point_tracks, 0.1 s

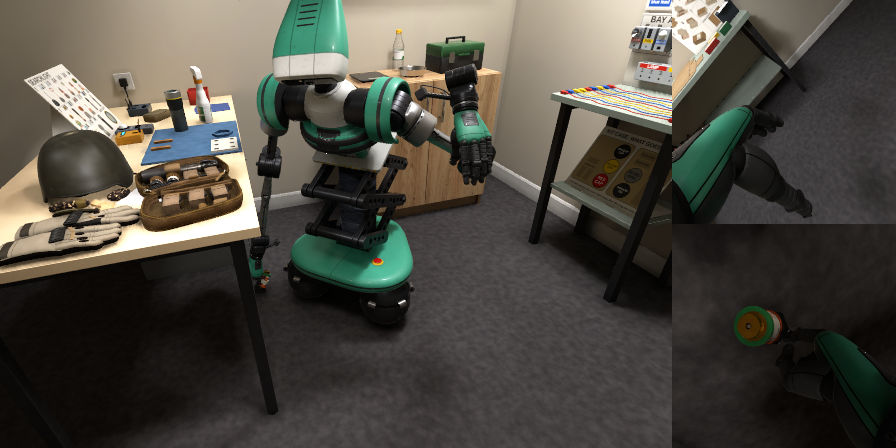R -406 233 1815, -64 34 69, 34 93 -15, 0, tips 33 78 95, 31 115 119, 6 40 64, -10 37 58, -22 38 55. L 306 -132 954, 6 86 50, -5 -50 86, 96, tips 15 12 123, 21 -106 124, 4 -106 125, -12 -107 122, -28 -104 102. Base. Camera 1207, -5 -86 -51
0: (260.8, 266.4, 1.733)
1: (247.0, 271.2, 1.817)
2: (248.3, 275.3, 1.814)
3: (0.033, 0.078, 0.095)
4: (0.031, 0.115, 0.119)
5: (0.006, 0.040, 0.064)
6: (-0.010, 0.037, 0.058)
7: (-0.022, 0.038, 0.055)
10: (465.4, 120.1, 0.894)
11: (453.0, 160.3, 1.005)
12: (468.4, 178.5, 0.904)
13: (0.015, 0.012, 0.123)
14: (0.021, -0.106, 0.124)
15: (0.004, -0.106, 0.125)
16: (-0.012, -0.107, 0.122)
17: (-0.028, -0.104, 0.102)
base: (0.000, 0.000, 0.000)

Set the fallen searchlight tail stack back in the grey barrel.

0: (260.1, 267.6, 1.734)
1: (246.3, 272.3, 1.818)
2: (247.6, 276.4, 1.815)
4: (0.034, 0.118, 0.118)
6: (-0.010, 0.038, 0.058)
7: (-0.022, 0.037, 0.055)
10: (465.4, 120.0, 0.894)
11: (452.9, 160.2, 1.004)
12: (468.3, 178.4, 0.904)
